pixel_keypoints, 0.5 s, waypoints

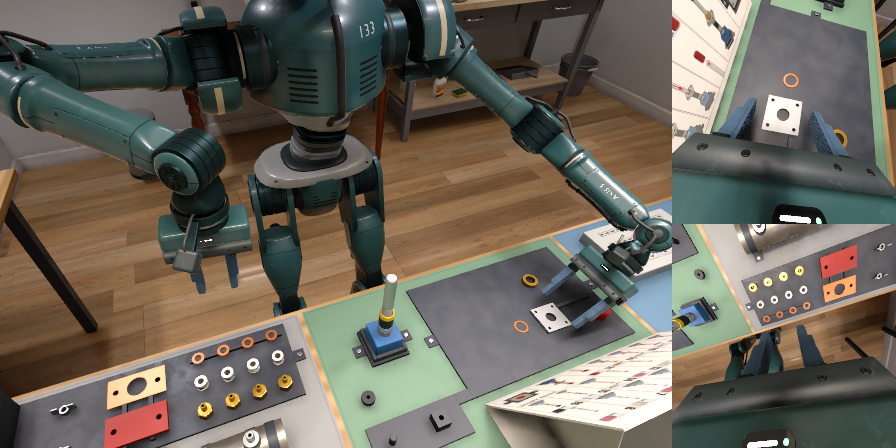R -175 84 607, -5 74 67, -96 15 -24, 36. L 460 165 833, -66 69 30, -34 -63 70, 75. Base. Camera 1539, 0 -74 -68

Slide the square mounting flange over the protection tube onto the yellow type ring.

L764576522700608518729658526 B500500500
